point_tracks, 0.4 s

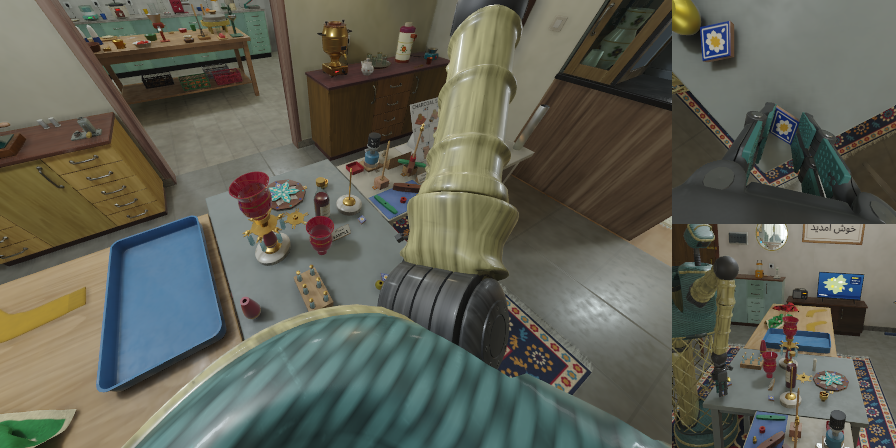R 298 134 899, 0 65 76, 34 -71 61, 32. Base. Head -48 49. Camera 816, 0 -65 -76
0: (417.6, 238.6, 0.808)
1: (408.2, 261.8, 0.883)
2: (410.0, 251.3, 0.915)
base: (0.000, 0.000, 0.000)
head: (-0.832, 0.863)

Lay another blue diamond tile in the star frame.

0: (410.9, 221.3, 0.786)
1: (402.4, 245.6, 0.864)
2: (403.7, 237.2, 0.891)
